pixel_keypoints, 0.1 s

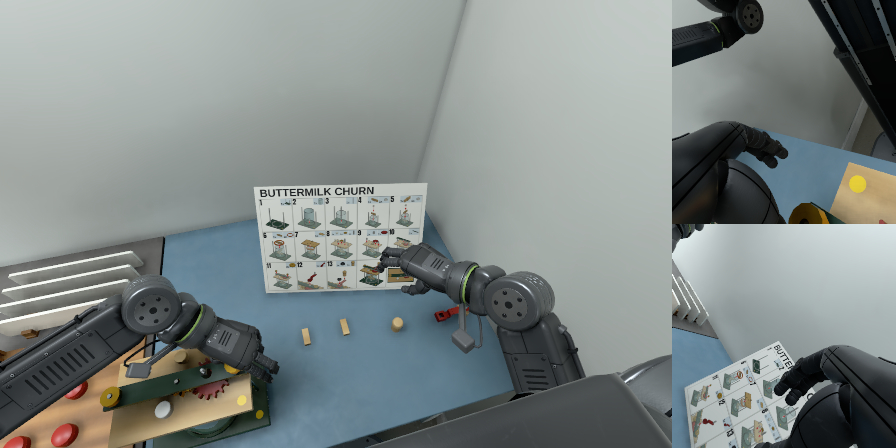R 105 95 563, -32 34 88, -68 -73 3, 42, tips 13 12 105, 20 67 106, 5 66 105, -8 34 55, -18 33 50. L -152 244 541, 6 62 78, -96 -18 22, 77, tips 13 6 104, 20 -84 106, 5 -83 105, -9 -34 55, -18 -33 50. Base. Camera 809, 0 -62 -79

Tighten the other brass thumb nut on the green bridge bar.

R598554500571599500545557500t500500500i500500500r500500500l499500499 L398670511398695507442715511t500499501i500500500m500500500r500500499l500500500 B500500500
